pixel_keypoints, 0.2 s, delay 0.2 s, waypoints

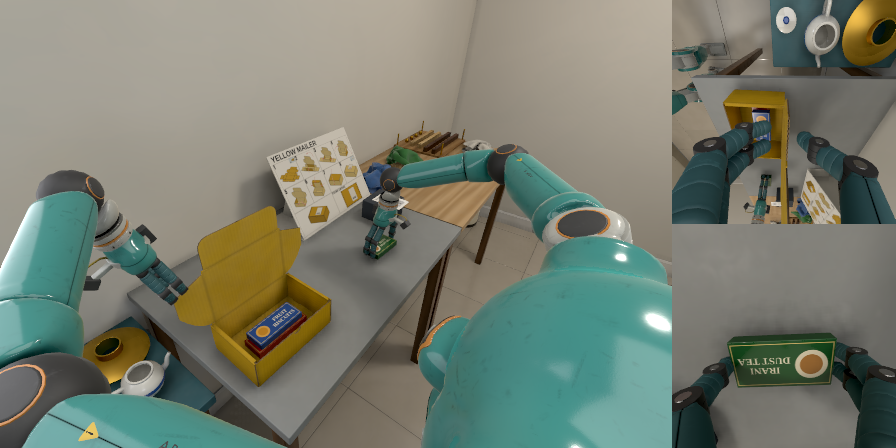R 145 65 1106, -7 81 58, -65 41 -64, 103, tips 0 -62 146, 12 59 147, -12 58 147. L -309 117 631, 20 65 73, -77 -36 53, 27, tips 0 23 145, 12 -22 147, -12 -22 146. Base. Camera 679, 2 -84 -54

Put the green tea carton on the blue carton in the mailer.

R549450449553489449532511455t500519501i500486501m500485501 L291534499t500500500i500500500m500500500 B500500500
